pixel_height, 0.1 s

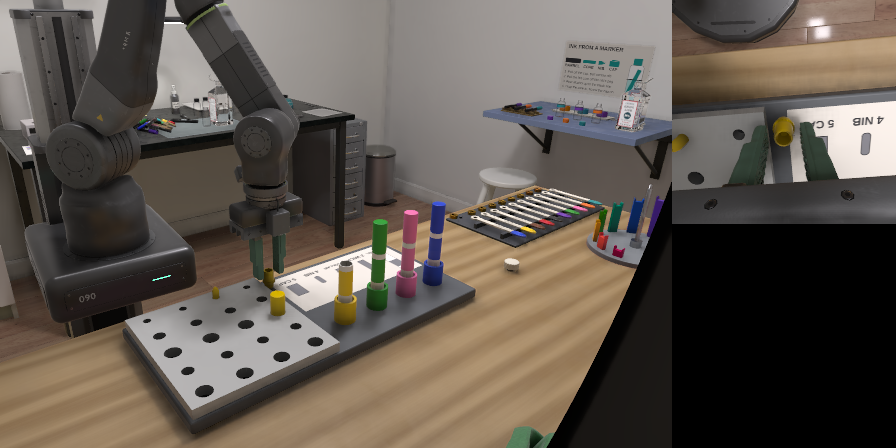R -108 410 785, -1 100 0, 79 1 62, 28. Camera 464, 0 39 92, 100 -1 0

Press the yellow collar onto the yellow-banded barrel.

R268270049500500500500
